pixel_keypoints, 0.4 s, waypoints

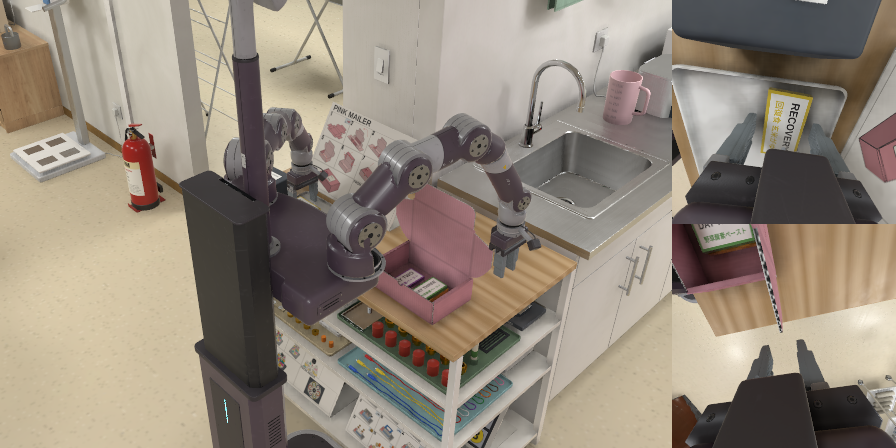R 442 116 1981, 2 82 57, 75 -39 53, 36. L -109 -74 2525, 1 83 56, 75 -38 54, 76. Base. Camera 1393, -1 -82 -57

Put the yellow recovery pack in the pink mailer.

R671509500 L466423502474465498461474507 B500500500
